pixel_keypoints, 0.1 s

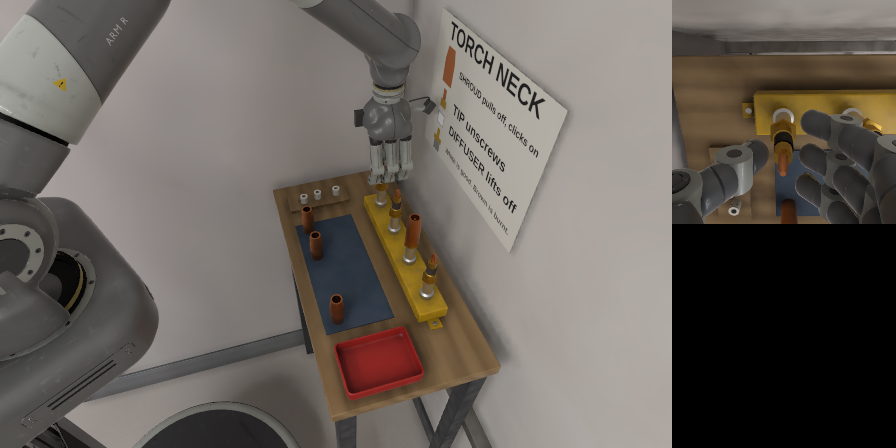R 104 -124 950, 3 69 72, 21 70 -68, 25, tips 0 -25 176, 30 22 178, 0 23 178, -30 22 178. Base. Camera 1611, -3 -69 -73

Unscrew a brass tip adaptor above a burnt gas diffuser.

R549345500547408496543422504t500505500i500495500m500494500r500496500 B500500500
